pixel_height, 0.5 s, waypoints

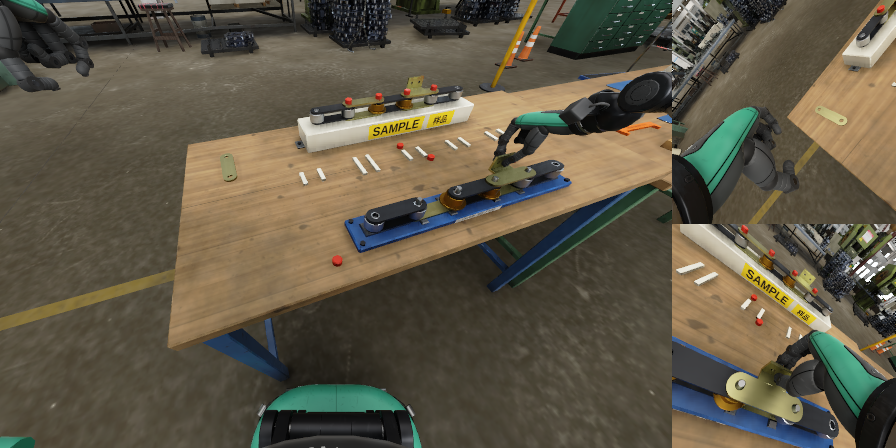R 395 307 453, -6 99 9, -28 -10 95, 3, tips 15 38 124, 24 56 127, 6 57 126, -10 43 56, -22 42 51. L -406 130 386, 0 100 0, -1 0 -100, 29, tips 17 -16 107, 17 -77 108, 6 -44 74, -10 -40 66, -21 -40 60. Base. Head 0 40. Camera 390, 0 77 64, 100 0 0

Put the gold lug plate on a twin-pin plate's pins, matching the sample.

R504158083500500500520t500490500i499510499m500509500r500498506l500499504 L072084261500500500499t500500500i500500500m500500500r500500500l500500500 B500500500
